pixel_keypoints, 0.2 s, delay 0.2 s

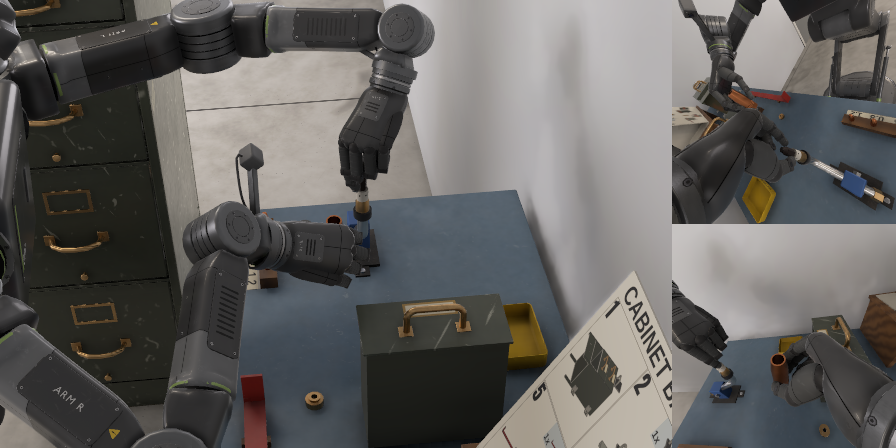R -2 27 1477, 14 9 99, 98 9 -15, 20, tips 16 29 124, 21 64 125, 4 64 125, -12 59 122, -28 61 110. L 38 -68 1625, 3 78 63, 52 -55 65, 9, tips 15 -30 124, 15 -64 125, 6 -44 74, -10 -40 66, -22 -39 60. Base. Camera 1185, -3 -77 -63

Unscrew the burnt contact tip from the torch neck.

R483519500489528499507530501t501515495i500489497m500495498r500500500 L523328500528424499520436501t500496500i501506500m500500500r500500500l500500500
